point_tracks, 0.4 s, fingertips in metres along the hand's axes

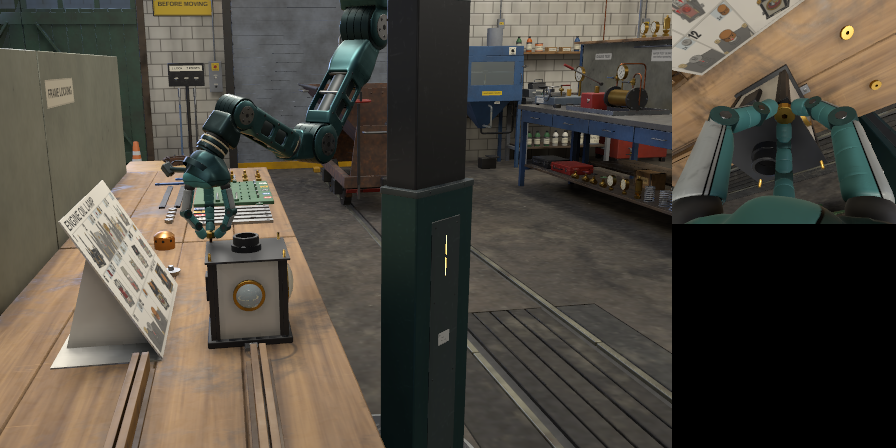R -253 13 1353, 1 97 23, 77 -15 62, 19, tips 0 -17 153, 16 9 152, -16 9 152. Base. Camera 517, -1 -97 -23
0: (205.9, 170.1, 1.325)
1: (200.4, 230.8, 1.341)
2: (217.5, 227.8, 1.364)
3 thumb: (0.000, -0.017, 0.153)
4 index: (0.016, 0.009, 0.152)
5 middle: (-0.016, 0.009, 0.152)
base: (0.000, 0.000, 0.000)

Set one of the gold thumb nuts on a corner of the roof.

0: (205.7, 173.0, 1.326)
1: (203.5, 232.8, 1.349)
2: (215.0, 231.3, 1.359)
3 thumb: (0.000, -0.004, 0.147)
4 index: (0.000, 0.000, 0.144)
5 middle: (-0.001, 0.001, 0.144)
base: (0.000, 0.000, 0.001)
